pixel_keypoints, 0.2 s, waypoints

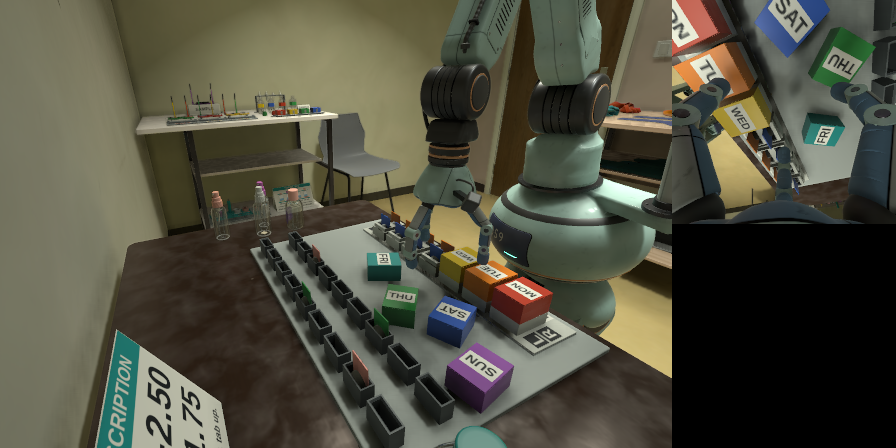R 175 44 583, 2 92 38, -91 -14 38, 115, tips 0 -70 147, 54 32 146, -54 32 147. Base. Camera 376, -3 -92 -40

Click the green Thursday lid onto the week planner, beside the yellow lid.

R598437489626559458560522521t500508500i500500500m500500500
